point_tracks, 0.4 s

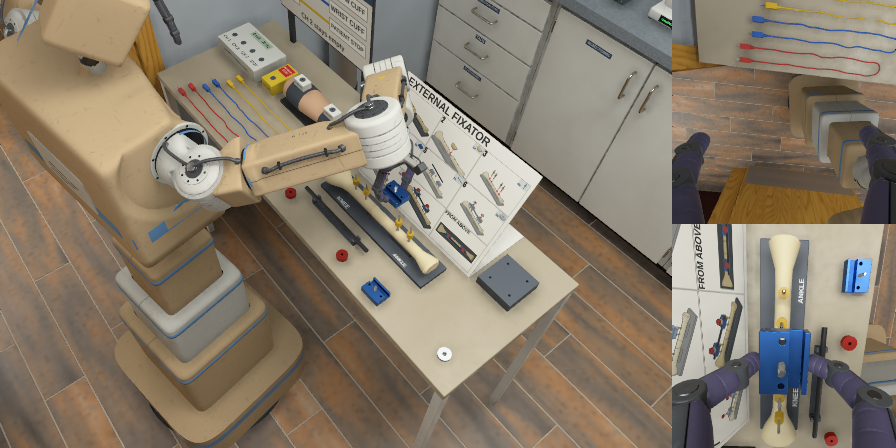R 131 -73 1313, 7 65 76, -80 50 -35, 36, tips 0 -26 145, 0 26 146. L -432 -482 1424, 0 57 82, 73 56 -39, 126, tips 0 75 146, 0 -74 147. Base. Camera 1215, 0 -57 -82
0: (393.8, 150.7, 1.222)
1: (403.1, 184.6, 1.323)
2: (384.2, 196.4, 1.304)
3: (0.000, -0.026, 0.145)
4: (0.000, 0.026, 0.146)
10: (144.1, -20.7, 1.326)
11: (175.8, 37.7, 1.396)
12: (139.3, 11.8, 1.453)
13: (0.000, 0.075, 0.146)
14: (0.000, -0.074, 0.147)
base: (0.000, 0.000, 0.000)

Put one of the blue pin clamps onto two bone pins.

0: (398.0, 163.0, 1.238)
1: (408.0, 200.5, 1.328)
2: (393.9, 208.9, 1.314)
3: (0.000, -0.005, 0.137)
4: (0.000, -0.006, 0.134)
